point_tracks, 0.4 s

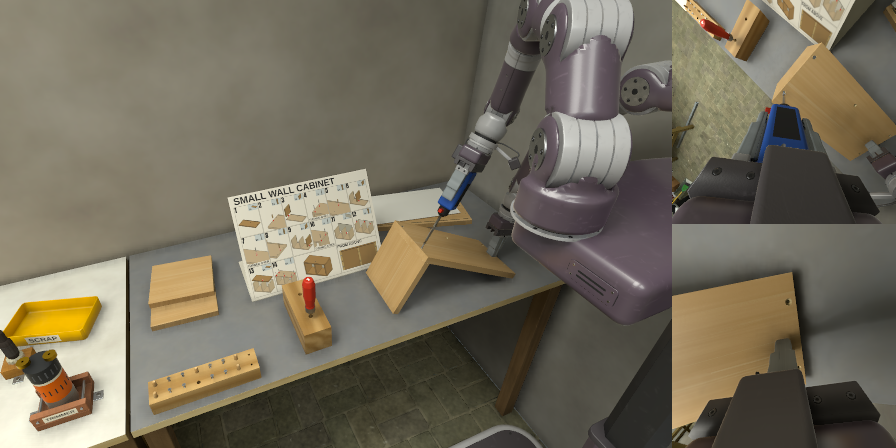R 485 85 1298, -21 85 48, 91 -1 42, 0. L 290 -75 1042, -41 84 36, 55 -9 83, 46. Base. Camera 1659, -2 -82 -57
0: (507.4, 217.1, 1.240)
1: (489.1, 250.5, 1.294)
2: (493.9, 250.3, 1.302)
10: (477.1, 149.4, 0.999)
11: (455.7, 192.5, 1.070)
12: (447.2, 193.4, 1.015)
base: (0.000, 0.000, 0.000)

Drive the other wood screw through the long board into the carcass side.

0: (507.1, 218.2, 1.242)
1: (489.2, 251.6, 1.295)
2: (494.0, 251.3, 1.303)
10: (473.5, 154.8, 1.003)
11: (452.4, 197.4, 1.070)
12: (444.6, 198.5, 1.024)
